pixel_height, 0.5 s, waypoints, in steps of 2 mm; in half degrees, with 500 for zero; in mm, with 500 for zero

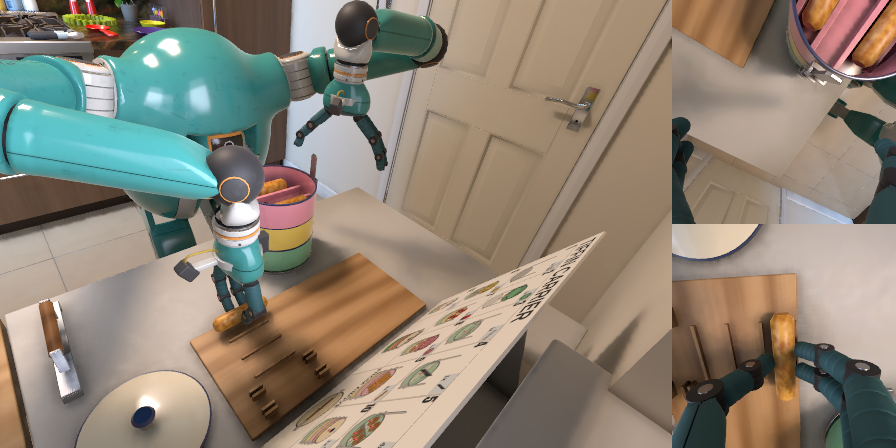R -96 443 375, 0 100 0, -67 1 74, 17, tips 0 -17 145, 12 17 146, -12 17 146. L 43 299 672, 0 100 -1, -94 0 34, 126, tips 0 91 135, 12 -90 136, -12 -91 136. Camera 1283, 7 57 82, 99 -12 0

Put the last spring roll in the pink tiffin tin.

R254208491499502499485t500508497i500495498m500495498 Lt500500500i500499499m500500500
